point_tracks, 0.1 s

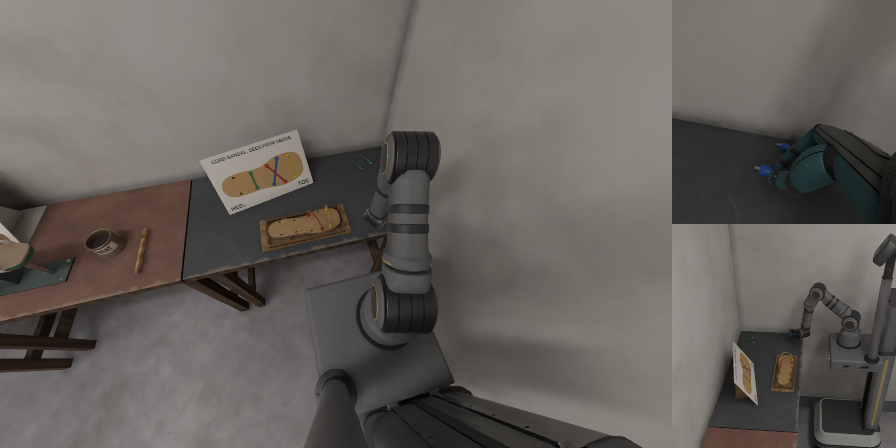R 214 -83 880, -9 -20 98, 99 -11 7, 0, tips 14 31 105, 14 45 106, 5 37 58. Base. Camera 741, 0 -51 -86
0: (400.8, 205.5, 0.763)
1: (386.9, 202.1, 0.879)
2: (391.8, 201.5, 0.881)
3: (0.014, 0.031, 0.105)
4: (0.014, 0.045, 0.106)
5: (0.005, 0.037, 0.058)
base: (0.000, 0.000, 0.000)

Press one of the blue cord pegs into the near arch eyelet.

0: (402.6, 197.1, 0.730)
1: (385.9, 199.5, 0.847)
2: (390.8, 198.4, 0.850)
3: (0.013, 0.038, 0.102)
4: (0.015, 0.037, 0.103)
5: (0.005, 0.037, 0.057)
